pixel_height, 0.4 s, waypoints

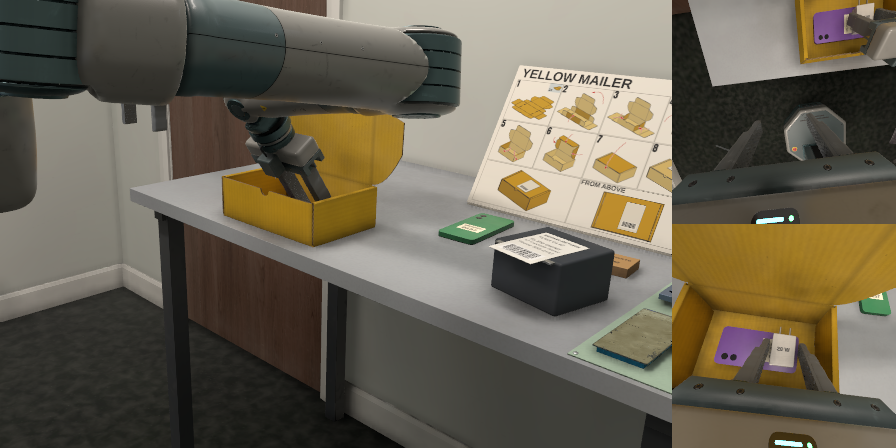R -26 370 1209, 39 83 40, 72 0 -69, 53. L -327 221 1226, 0 100 0, 73 0 -68, 83. Base. Camera 403, 1 31 95, 100 -2 0

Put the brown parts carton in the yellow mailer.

R316176091 B500500500
